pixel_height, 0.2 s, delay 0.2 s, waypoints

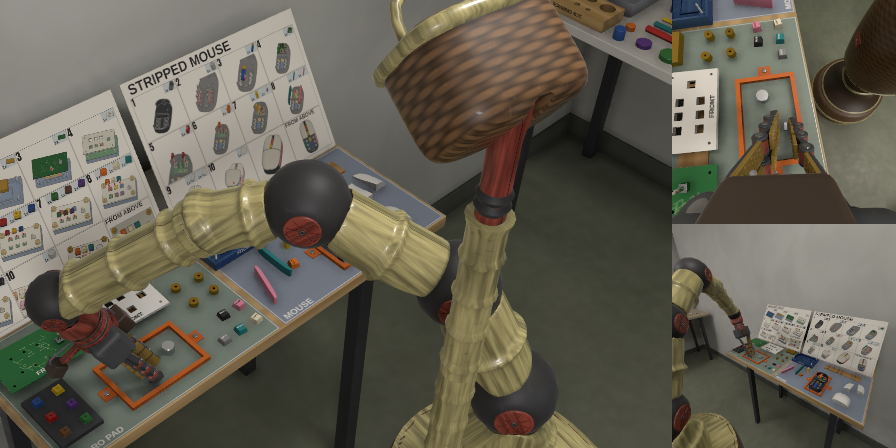R -227 1297 1070, 37 88 31, 64 0 -77, 15. Base. Camera 1327, 4 67 74, 100 -6 0

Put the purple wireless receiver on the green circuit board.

R148368029500500500485 B500500500
